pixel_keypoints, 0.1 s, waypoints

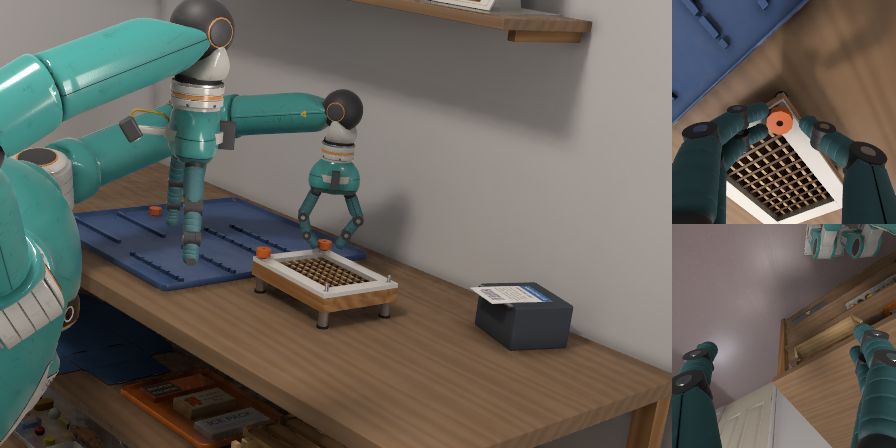R -173 9 1294, -11 96 26, -20 -28 94, 126, tips 0 -75 146, 12 74 147, -12 74 147. L -15 27 2001, -11 96 26, 99 10 5, 29, tips 0 24 146, 12 -23 147, -12 -23 147. Base. Camera 637, 11 -96 -26

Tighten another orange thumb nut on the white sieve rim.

R358359500 L498424500502521503479520498t500500500i500501499m500500500 B500500500
